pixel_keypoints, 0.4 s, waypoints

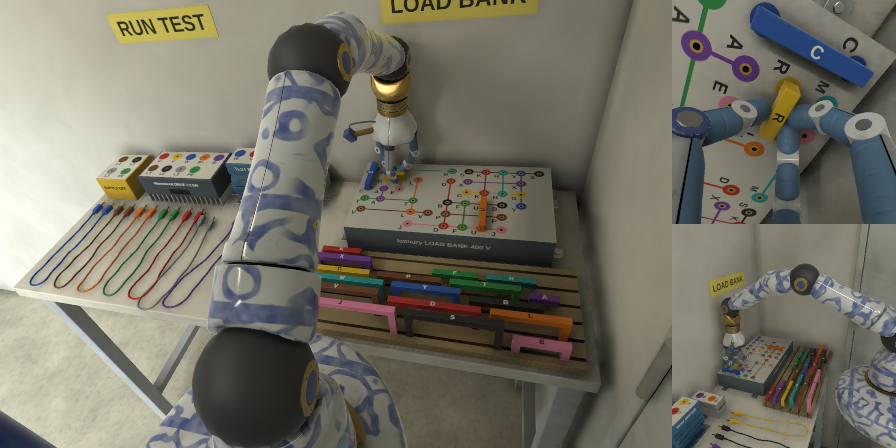R 130 -114 957, 14 71 69, 32 -69 65, 11, tips 0 -19 145, 9 7 143, -6 7 145. Base. Camera 645, -17 -72 -67

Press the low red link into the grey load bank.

R552334476553419472557401481t500496501i506502503m494499501 B500500500
